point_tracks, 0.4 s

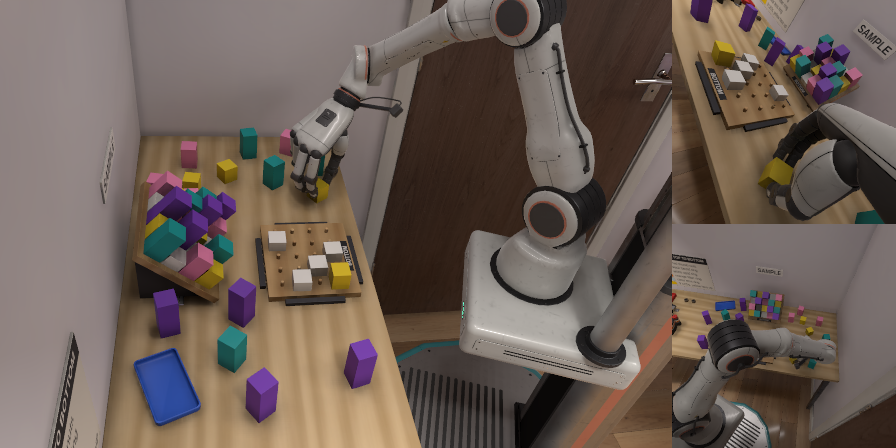R -41 -94 1397, -14 76 64, -67 40 -62, 31, tips 22 40 176, 33 92 178, 9 92 178, -14 57 92, -30 56 82. Base. Camera 892, 12 -74 -66
0: (324.0, 139.6, 1.321)
1: (324.8, 179.1, 1.413)
2: (309.8, 186.8, 1.381)
3: (0.022, 0.040, 0.176)
4: (0.033, 0.092, 0.178)
5: (0.009, 0.092, 0.178)
6: (-0.014, 0.057, 0.092)
7: (-0.030, 0.056, 0.082)
base: (0.000, 0.000, 0.000)

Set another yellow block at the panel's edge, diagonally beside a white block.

0: (324.0, 135.1, 1.311)
1: (322.6, 176.4, 1.398)
2: (312.1, 181.6, 1.377)
3: (0.025, 0.072, 0.166)
4: (0.031, 0.076, 0.173)
5: (0.008, 0.074, 0.171)
6: (-0.015, 0.057, 0.085)
7: (-0.029, 0.057, 0.077)
